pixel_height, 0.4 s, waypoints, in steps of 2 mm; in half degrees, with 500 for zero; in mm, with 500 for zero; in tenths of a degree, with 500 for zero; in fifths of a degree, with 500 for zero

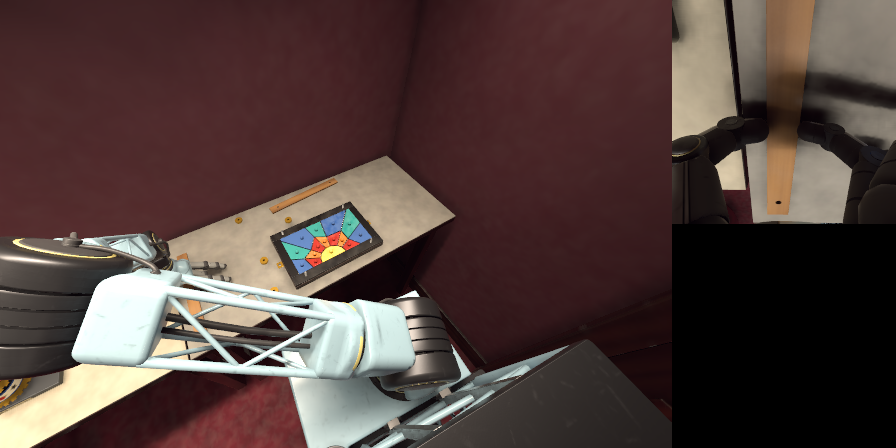R -508 849 366, 1 100 1, 86 -2 51, 29, tips 0 -28 157, 30 126 155, 0 24 160, -30 126 155. Base. Head -24 52. Camera 1705, 0 79 62, 100 0 0

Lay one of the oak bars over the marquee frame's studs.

R205281450500477500484t500503499i500500500m500497498r500500500 B500500500
